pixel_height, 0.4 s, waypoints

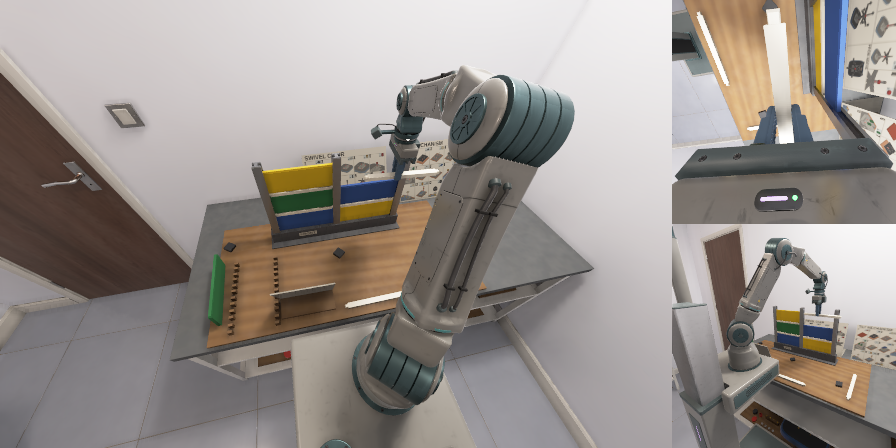R 198 449 605, 0 100 0, -13 0 99, 19. Base. Head -11 49. Camera 855, 0 76 65, 100 0 0

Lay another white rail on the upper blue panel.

R380146466500494500481 B500500500 E501500
